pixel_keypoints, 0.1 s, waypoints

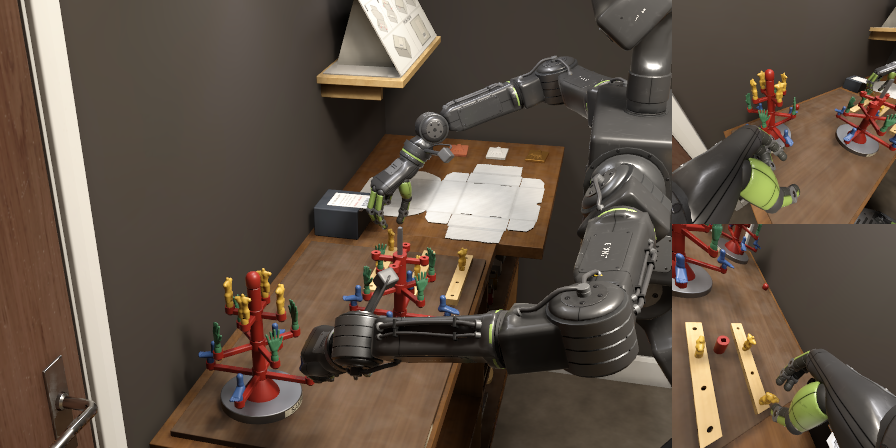R 123 -8 2003, 3 91 42, -92 18 -34, 25, tips 15 27 124, 23 67 126, 6 67 125, -10 40 66, -21 39 59. L 23 212 1366, 37 51 78, 82 22 -53, 23, tips 15 -20 125, 15 -73 125, 7 -43 74, -10 -41 66, -22 -39 60. Base. Camera 926, -3 -91 -42

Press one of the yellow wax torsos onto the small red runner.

R554426503561499502547504503t500505500i500494500m500495500r500500500l500500500 L484659500525713501503701499t500500499i501501500m500499500r500500500l501500499 B500500500
